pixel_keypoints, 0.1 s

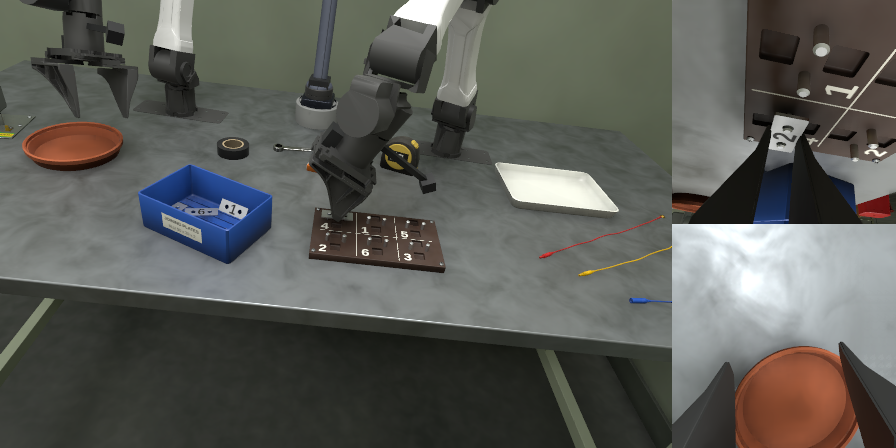R -379 -184 739, -8 96 28, -60 17 -78, 75. L 6 -20 722, -58 65 49, -4 58 -81, 19. Camera 1228, 11 -81 -58

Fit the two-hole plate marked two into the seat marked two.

R262211500 L552389468502483474503464469
